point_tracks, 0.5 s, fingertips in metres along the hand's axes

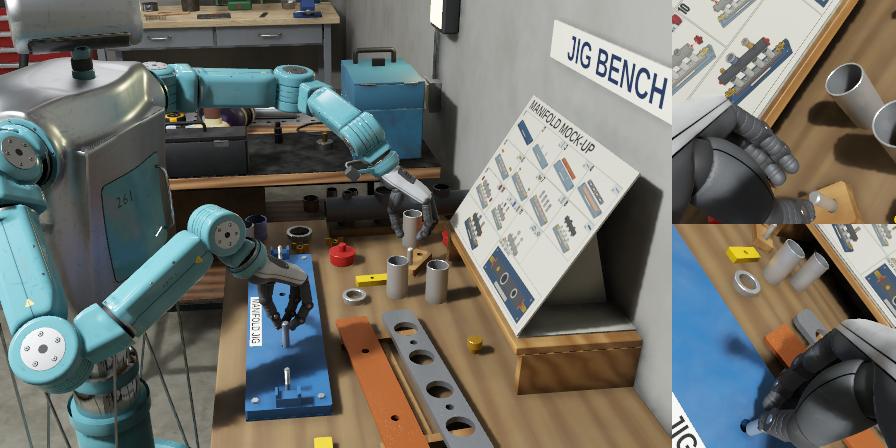R -86 160 1171, 1 91 42, 90 -19 39, 2, tips 16 38 125, 21 52 124, 4 56 126. L 151 18 1423, 1 91 42, -97 -10 23, 25, tips 15 -27 124, 21 -66 125, 4 -67 125. Base. Camera 713, -1 -90 -43
0: (280.2, 255.0, 1.121)
1: (277.2, 320.7, 1.167)
2: (289.3, 317.6, 1.176)
3 thumb: (0.016, 0.038, 0.125)
4 index: (0.021, 0.052, 0.124)
5 middle: (0.004, 0.056, 0.126)
10: (411.8, 176.4, 1.372)
11: (398.6, 230.7, 1.429)
12: (420.6, 233.0, 1.418)
13 thumb: (0.015, -0.027, 0.124)
14 index: (0.021, -0.066, 0.125)
15 middle: (0.004, -0.067, 0.125)
base: (0.000, 0.000, 0.000)

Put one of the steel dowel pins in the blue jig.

0: (278.7, 252.3, 1.129)
1: (276.9, 318.4, 1.173)
2: (288.1, 315.5, 1.180)
3 thumb: (0.014, 0.042, 0.123)
5 middle: (0.004, 0.051, 0.123)
10: (411.7, 176.2, 1.372)
11: (398.3, 230.5, 1.428)
12: (420.7, 232.8, 1.418)
13 thumb: (0.015, -0.026, 0.125)
14 index: (0.021, -0.067, 0.125)
15 middle: (0.004, -0.067, 0.126)
